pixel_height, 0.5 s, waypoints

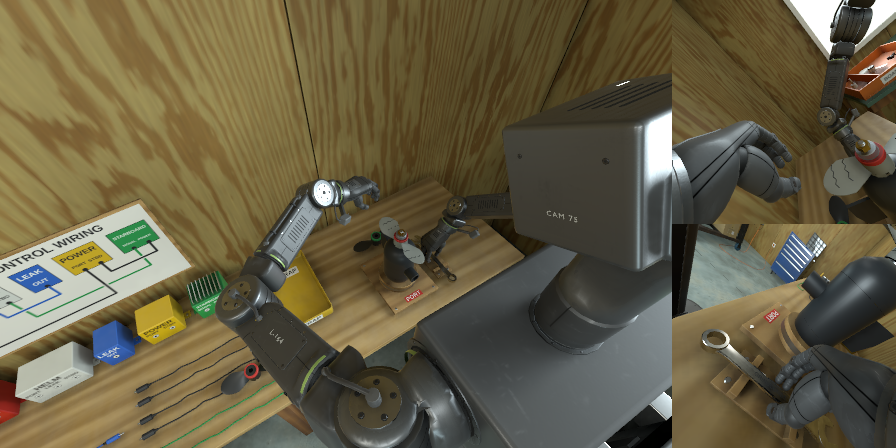R 233 954 616, 0 100 0, -88 0 -47, 24, tips 13 21 105, 20 58 105, 5 58 105, -9 34 56, -18 33 51. L 28 652 608, 30 93 23, -73 38 -57, 20, tips 13 -23 105, 18 -56 105, 3 -56 105, -10 -56 102, -24 -58 92. Base. Camera 976, -8 77 63, 99 10 0

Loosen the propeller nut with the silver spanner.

R431257012500500500499t500500500i500500500m500500500r500500500l500500500 L369201324500500500501t500501500i500500500m500500500r500500500l500500500 B500500500
